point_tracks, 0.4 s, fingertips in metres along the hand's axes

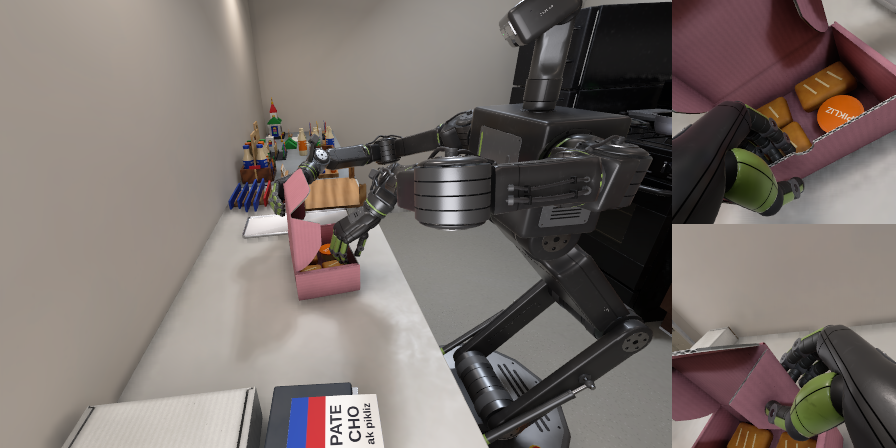R -121 -49 844, 20 75 -63, -98 9 -20, 26, tips 15 27 124, 21 69 125, 4 68 125, -12 71 121, -28 67 109. L 34 74 803, 3 83 56, 98 -14 16, 23, tips 16 -26 124, 22 -64 126, 4 -64 125, -13 -62 121, -28 -64 110. Base. Camera 1312, -5 -90 -44
0: (285.1, 174.7, 0.919)
1: (298.2, 203.8, 0.849)
2: (280.7, 205.2, 0.840)
3 thumb: (0.015, 0.027, 0.124)
4 index: (0.021, 0.069, 0.125)
5 middle: (0.004, 0.068, 0.125)
6 ring: (-0.012, 0.071, 0.121)
7 little: (-0.028, 0.067, 0.109)
10: (348.2, 212.1, 0.736)
11: (356.6, 251.2, 0.806)
12: (340.1, 253.8, 0.800)
13 thumb: (0.016, -0.026, 0.124)
14 index: (0.022, -0.064, 0.126)
15 middle: (0.004, -0.064, 0.125)
16 ring: (-0.013, -0.062, 0.121)
17 little: (-0.028, -0.064, 0.110)
base: (0.000, 0.000, 0.000)

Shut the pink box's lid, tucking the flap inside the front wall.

0: (284.8, 169.5, 0.970)
1: (299.0, 196.5, 0.900)
2: (278.9, 198.0, 0.889)
3 thumb: (0.015, 0.021, 0.124)
4 index: (0.021, 0.073, 0.125)
5 middle: (0.004, 0.073, 0.125)
6 ring: (-0.012, 0.073, 0.121)
7 little: (-0.028, 0.074, 0.109)
10: (348.1, 212.2, 0.737)
11: (360.6, 250.6, 0.808)
12: (335.8, 254.5, 0.798)
13 thumb: (0.015, -0.017, 0.124)
14 index: (0.021, -0.076, 0.126)
15 middle: (0.004, -0.076, 0.125)
16 ring: (-0.013, -0.077, 0.121)
17 little: (-0.028, -0.079, 0.109)
